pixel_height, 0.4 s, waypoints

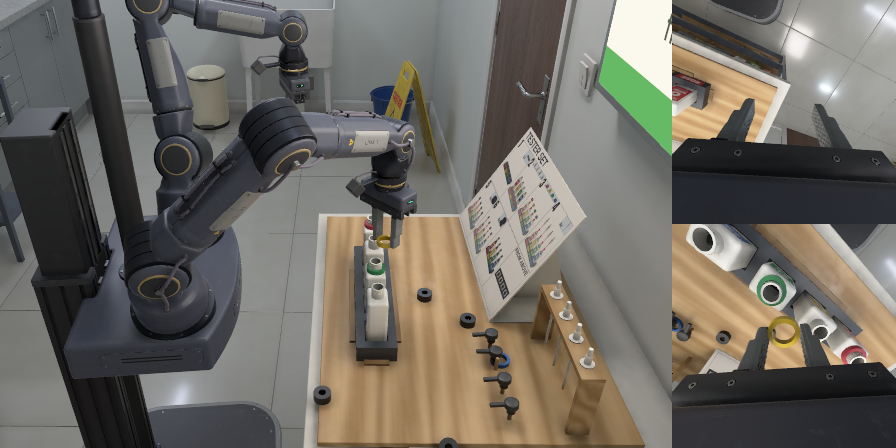R 101 714 1079, 0 100 0, -69 0 73, 37. L -101 613 1444, 0 100 0, -31 0 95, 67. Base. Camera 907, 0 53 85, 100 0 0

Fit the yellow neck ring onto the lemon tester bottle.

R374227185501492500487 L295119295 B500500500
